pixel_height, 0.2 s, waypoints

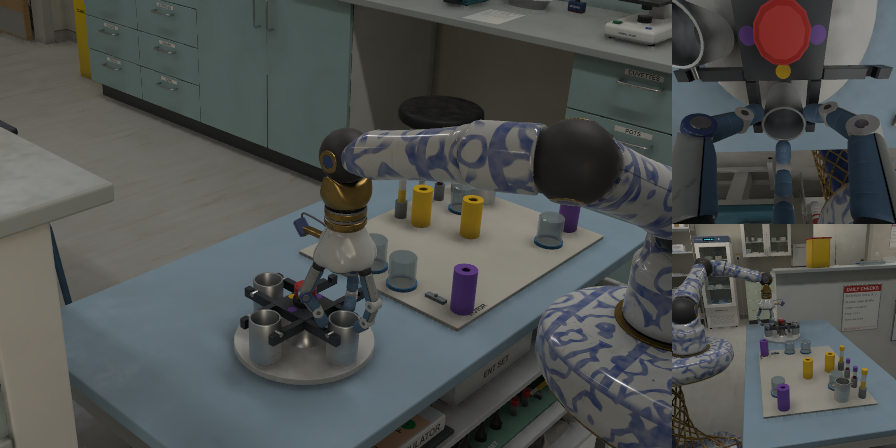R 32 673 1078, 2 100 -1, 96 -2 27, 45, tips 0 -32 145, 27 15 146, -26 14 145. Base. Camera 764, 1 44 90, 100 -3 0

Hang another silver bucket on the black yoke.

R343315089500500500517t500493502i507504502m492505502 B500500500
